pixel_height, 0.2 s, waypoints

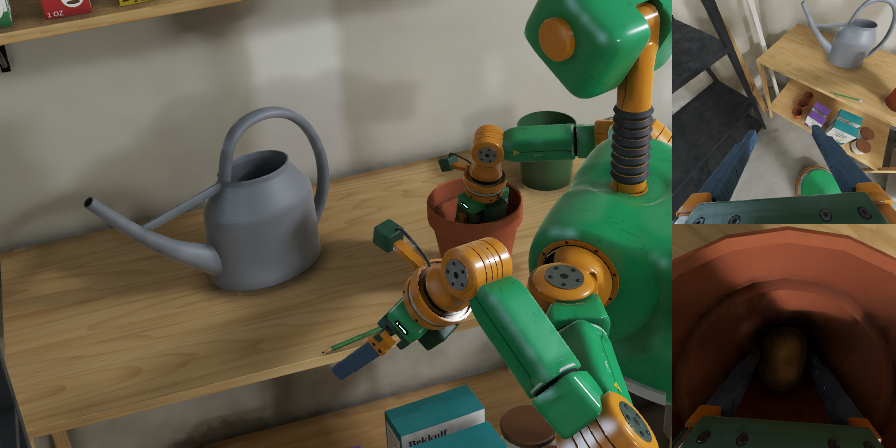R 152 1068 1582, -8 99 13, 80 -1 60, 70. L -32 783 991, -51 73 45, 61 -6 79, 80. Camera 1110, -5 53 85, 100 9 0

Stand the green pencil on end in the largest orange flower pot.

R476243063500500500500 L366344327500500500500
